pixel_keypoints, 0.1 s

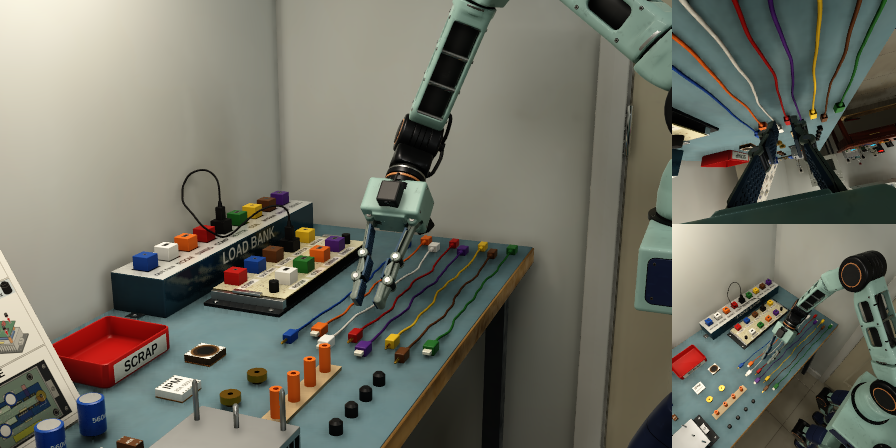R 51 100 1249, -29 85 -44, 91 10 -41, 23. Base. Camera 479, -1 -96 -27

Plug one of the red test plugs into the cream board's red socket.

R552499493518601493545606493
